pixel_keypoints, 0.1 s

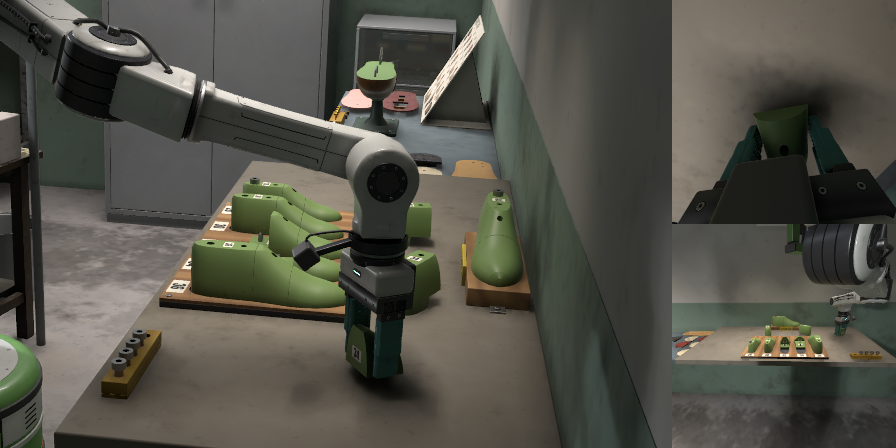R 42 156 1269, -5 95 30, 46 29 -84, 60. Base. Camera 566, 5 -95 -31

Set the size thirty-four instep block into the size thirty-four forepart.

R532500513513625510538656516 B500500500
